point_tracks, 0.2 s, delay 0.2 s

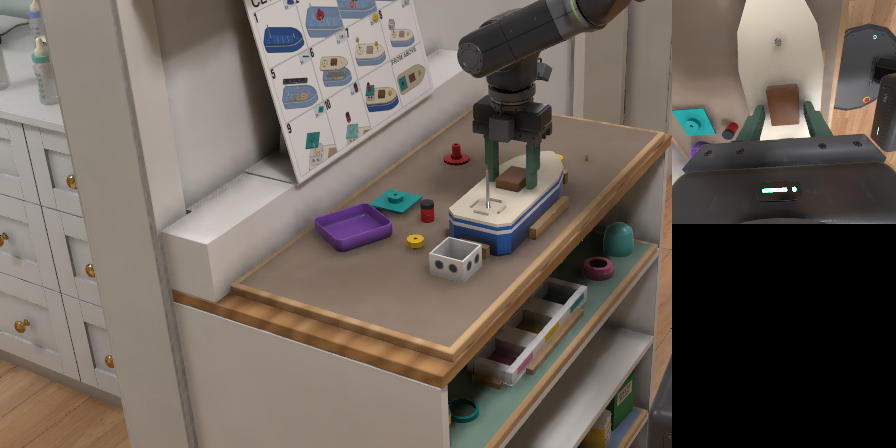R 273 -74 1734, 8 88 47, 83 21 -53, 54. Base. Camera 857, -8 -88 -47
0: (510.9, 103.4, 1.677)
1: (489.8, 171.1, 1.753)
2: (533.4, 180.0, 1.714)
base: (0.000, 0.000, 0.000)

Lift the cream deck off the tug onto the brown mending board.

0: (511.0, 103.7, 1.677)
1: (501.6, 173.8, 1.742)
2: (521.6, 177.8, 1.725)
